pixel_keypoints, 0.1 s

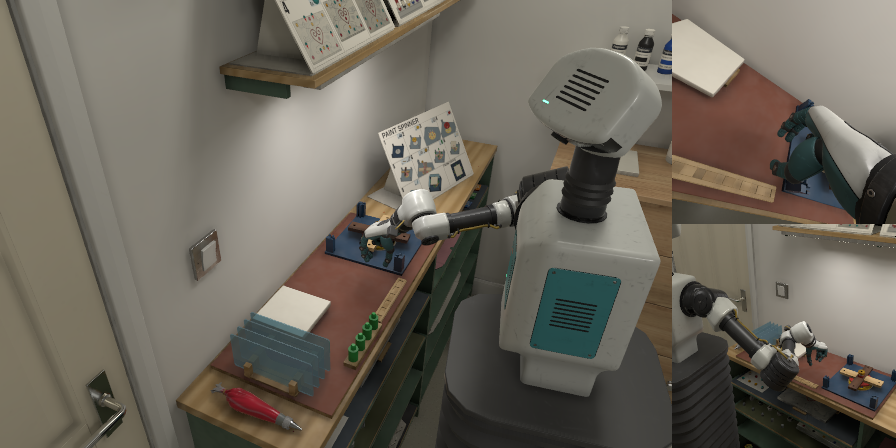R 113 97 1454, 1 84 54, -83 -29 47, 38, tips 15 20 124, 24 73 125, 6 73 125, -10 40 66, -21 39 60. Base. Camera 970, -1 -84 -54

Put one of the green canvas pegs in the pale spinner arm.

R540515469550575471527566469t500500500i500499500l500500500 B500500500
